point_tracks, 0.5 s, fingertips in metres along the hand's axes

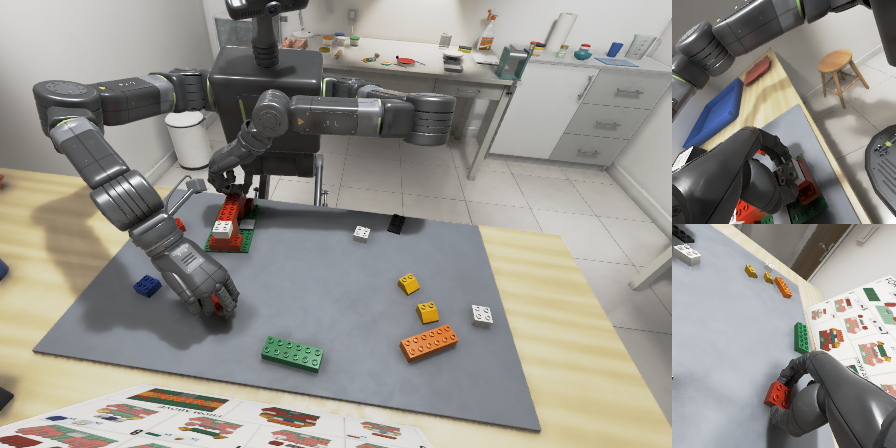R -216 139 566, -5 74 68, 87 37 -34, 26, tips 15 27 124, 23 68 125, 6 69 125, -10 40 64, -21 39 58. L -236 -83 736, -6 73 68, 100 5 4, 25, tips 15 -25 124, 24 -66 125, 7 -65 125, -10 -43 57, -22 -42 52. Base. Camera 525, 5 -74 -68
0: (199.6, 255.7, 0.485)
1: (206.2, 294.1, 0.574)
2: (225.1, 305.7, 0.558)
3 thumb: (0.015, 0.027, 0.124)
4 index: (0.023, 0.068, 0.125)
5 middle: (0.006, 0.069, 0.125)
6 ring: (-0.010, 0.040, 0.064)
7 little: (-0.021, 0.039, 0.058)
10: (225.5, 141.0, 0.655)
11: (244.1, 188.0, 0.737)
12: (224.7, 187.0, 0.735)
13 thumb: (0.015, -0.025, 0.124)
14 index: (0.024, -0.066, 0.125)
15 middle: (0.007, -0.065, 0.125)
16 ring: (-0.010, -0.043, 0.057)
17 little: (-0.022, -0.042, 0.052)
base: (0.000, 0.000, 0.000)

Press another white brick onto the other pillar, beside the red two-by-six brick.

0: (193.9, 239.1, 0.460)
1: (204.8, 283.8, 0.546)
2: (218.2, 291.8, 0.536)
3 thumb: (0.017, 0.046, 0.118)
4 index: (0.023, 0.058, 0.122)
5 middle: (0.006, 0.059, 0.122)
6 ring: (-0.010, 0.040, 0.058)
7 little: (-0.021, 0.039, 0.053)
10: (227.4, 148.0, 0.667)
11: (242.5, 193.5, 0.748)
12: (229.8, 192.7, 0.748)
13 thumb: (0.020, -0.068, 0.104)
14 index: (0.021, -0.046, 0.117)
15 middle: (0.005, -0.045, 0.115)
16 ring: (-0.010, -0.044, 0.056)
17 little: (-0.021, -0.042, 0.051)
